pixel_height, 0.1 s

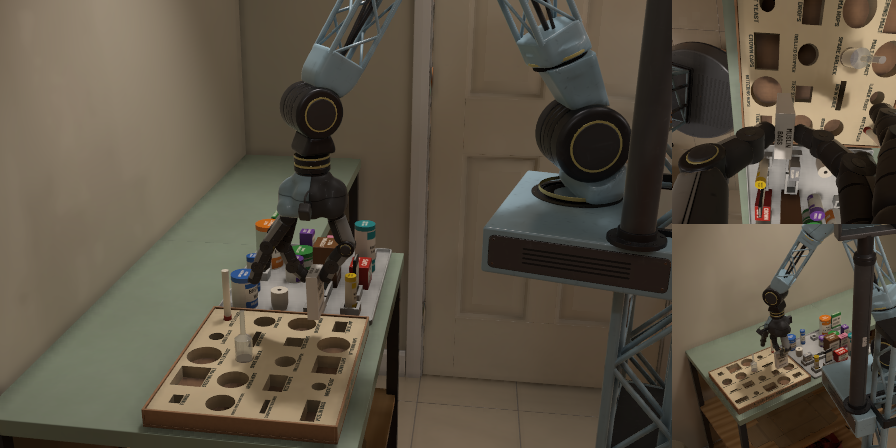R -42 555 1287, 0 100 1, -99 0 16, 15, tips 0 -20 176, 30 97 176, 0 18 178, -30 95 175. Camera 717, 0 34 94, 100 1 0

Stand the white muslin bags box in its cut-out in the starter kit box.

R312292149499501500485t500509497i500500500m500486495r500500500
